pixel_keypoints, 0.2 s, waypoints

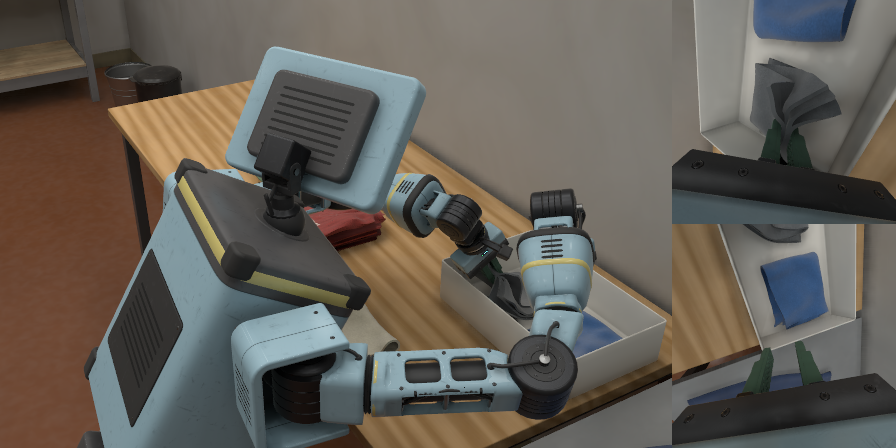R 420 134 1478, 28 75 60, 84 -50 23, 32. L 343 112 1757, 47 60 64, -74 67 -7, 10. Base. Camera 1085, -2 -86 -51

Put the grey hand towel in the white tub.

R722537500 L635531503650586502657577502 B500500500
